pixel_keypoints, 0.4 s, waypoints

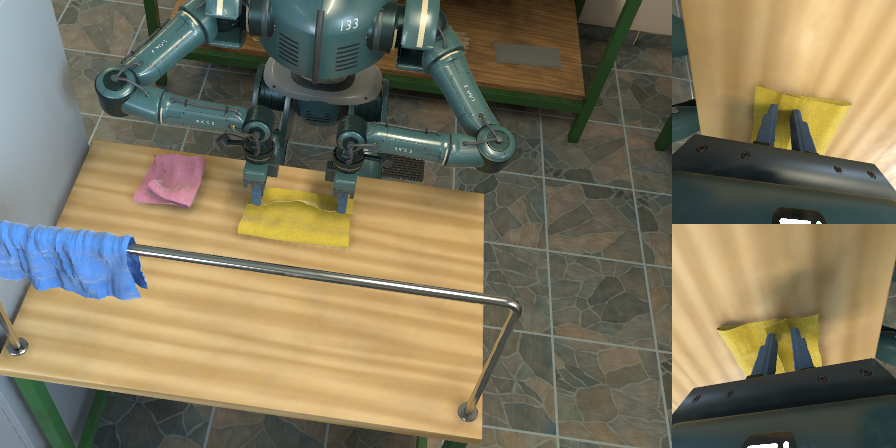R -179 -64 1787, -9 70 71, 10 -71 70, 20. L 14 -46 1788, -9 69 72, -11 71 -69, 19. Base. Camera 2210, 7 -61 -79

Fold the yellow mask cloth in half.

R426372521425438523427420522 L513385520507451521509430523 B500500500
